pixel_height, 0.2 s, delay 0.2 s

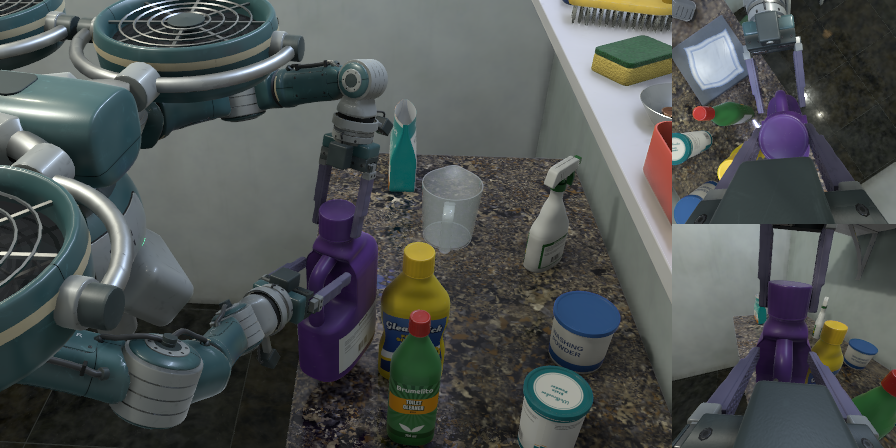R -24 731 888, 48 26 84, 87 0 -49, 70. L 1 666 931, -17 95 -26, -84 0 54, 60. Camera 1007, 0 58 81, 100 0 0

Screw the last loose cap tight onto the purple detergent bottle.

R321271277500500500460 L336221343500500500492
